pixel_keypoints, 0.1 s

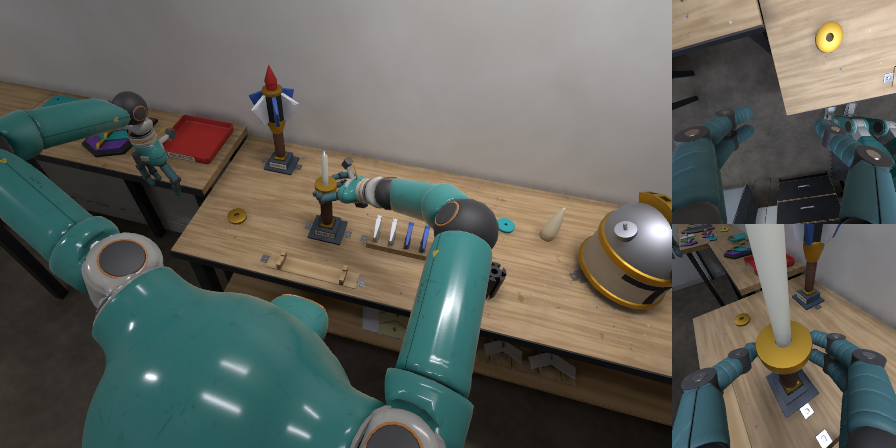R -22 -97 1071, -61 -13 78, 72 -51 47, 53, tips 0 -36 146, 12 35 147, -12 34 147. L -451 -105 1066, 0 63 77, 85 41 -34, 68, tips 0 43 146, 12 -42 147, -12 -42 147. Base. Camera 948, 0 -64 -77

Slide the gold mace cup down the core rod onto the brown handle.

R520450503480457501502436504t500499500i500501500m500501500 L313387500340448502319431499t500500500i500500500m500500500
